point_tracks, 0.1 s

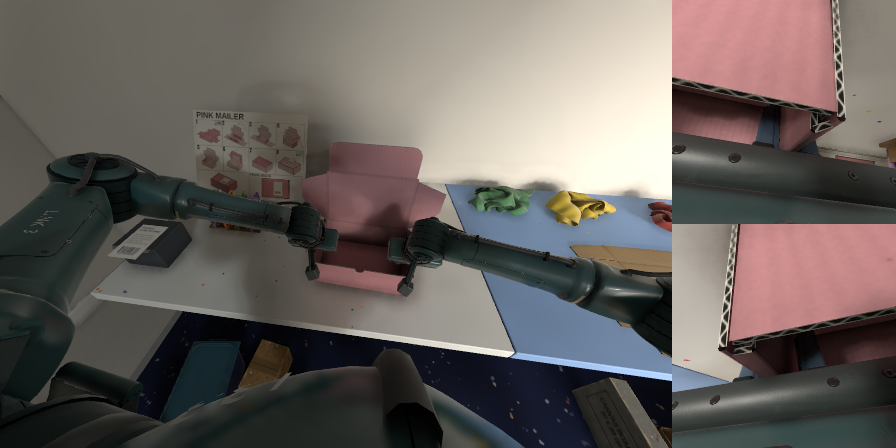R 183 97 592, 9 33 94, -98 -13 14, 24. L -42 62 624, 10 29 95, -98 -13 14, 9. Base. Head 13 42. Camera 494, 0 -75 -67
0: (415.0, 249.7, 0.480)
1: (412.5, 261.1, 0.589)
2: (395.6, 258.5, 0.595)
10: (311.4, 234.9, 0.510)
11: (314.9, 244.6, 0.626)
12: (325.1, 246.0, 0.622)
base: (0.000, 0.000, 0.000)
head: (0.228, 0.734)

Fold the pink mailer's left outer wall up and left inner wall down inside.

0: (414.1, 253.1, 0.488)
1: (412.0, 263.2, 0.597)
2: (395.3, 260.6, 0.604)
10: (312.2, 241.1, 0.526)
11: (316.1, 250.0, 0.641)
12: (325.3, 251.4, 0.637)
base: (0.000, 0.000, -0.001)
